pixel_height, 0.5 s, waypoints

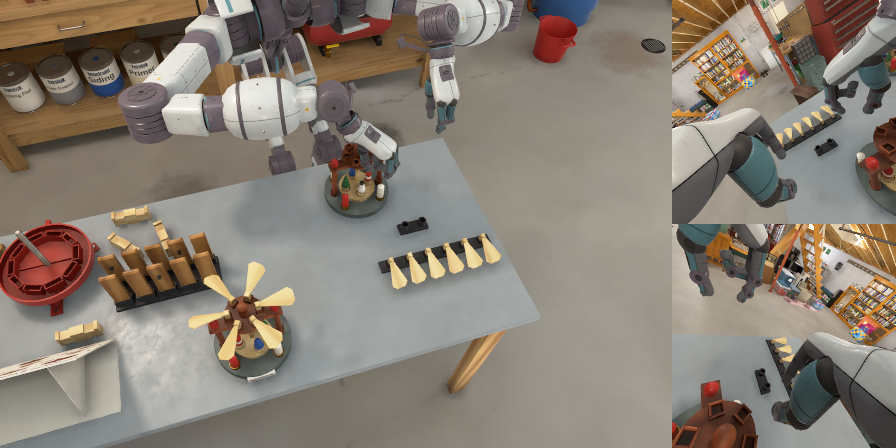R 115 1083 894, 4 100 1, 89 -4 -46, 20, tips 21 30 153, 23 86 155, 9 55 89. L 275 1027 1024, 0 100 -5, -30 5 95, 22, tips 21 -28 153, 22 -87 155, 9 -54 93. Base. Camera 1299, 0 83 55, 100 0 0

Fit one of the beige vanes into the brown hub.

R407238094504437499499t500500500i500500500m500499504 L435119273500500500501i500500499m500500500 B500500500
